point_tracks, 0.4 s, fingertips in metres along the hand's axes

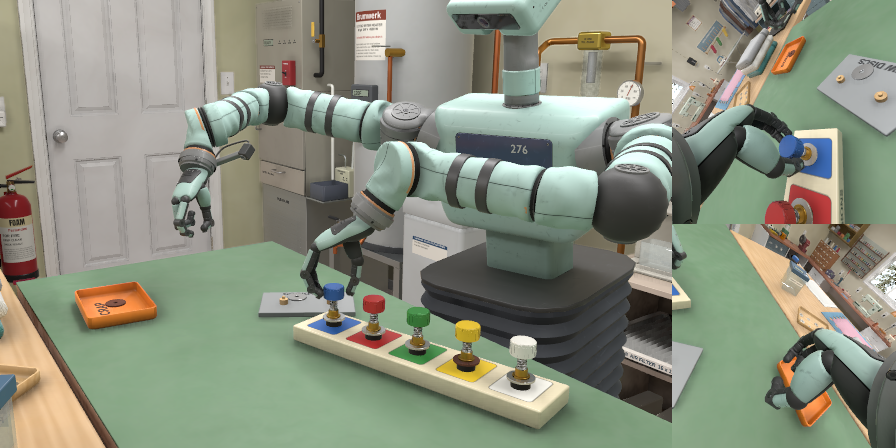R -232 20 1125, 16 98 15, -43 21 -88, 14, tips 14 20 90, 14 58 92, 6 36 62. L -2 94 979, 1 97 23, 100 -1 3, 32, tips 13 -17 104, 20 -62 105, 5 -62 105. Base. Camera 1263, 0 -97 -23
0: (182.8, 164.1, 1.107)
1: (203.0, 232.6, 1.140)
2: (190.4, 237.3, 1.110)
3 thumb: (0.014, 0.020, 0.090)
4 index: (0.014, 0.058, 0.092)
5 middle: (0.006, 0.036, 0.062)
10: (332.9, 207.0, 0.951)
11: (351.4, 287.3, 0.980)
12: (315.4, 287.8, 0.978)
13 thumb: (0.013, -0.017, 0.104)
14 index: (0.020, -0.062, 0.105)
15 middle: (0.005, -0.062, 0.105)
base: (0.000, 0.000, 0.000)

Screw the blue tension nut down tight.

0: (182.6, 164.2, 1.107)
1: (202.9, 232.7, 1.140)
2: (190.2, 237.3, 1.110)
3 thumb: (0.014, 0.019, 0.091)
5 middle: (0.006, 0.037, 0.062)
10: (332.6, 206.5, 0.952)
11: (344.5, 283.1, 0.997)
12: (321.1, 291.0, 0.963)
13 thumb: (0.013, -0.020, 0.104)
14 index: (0.020, -0.059, 0.105)
15 middle: (0.005, -0.059, 0.105)
